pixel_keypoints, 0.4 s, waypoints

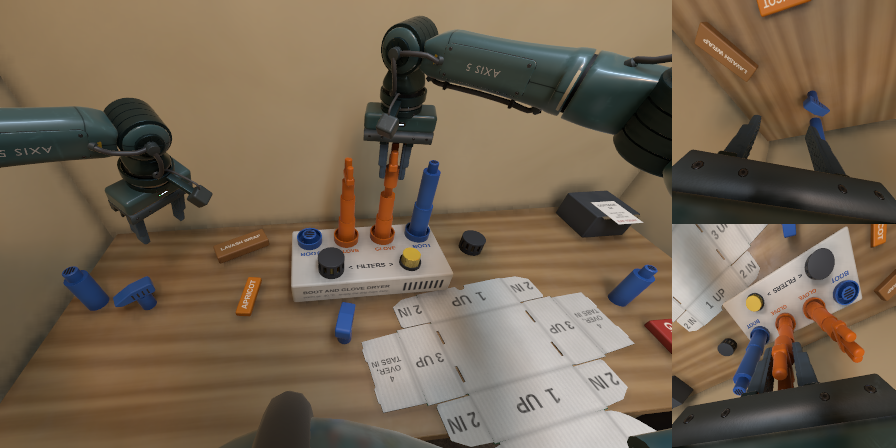R 106 -100 548, 2 69 72, -99 -10 13, 24. L -319 1 531, -31 59 75, -50 57 -65, 62. Base. Head -8 41. Camera 541, 0 -76 -66

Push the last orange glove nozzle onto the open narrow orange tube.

R564327546565414546545416533 L288442529280538500312493512 B500500500
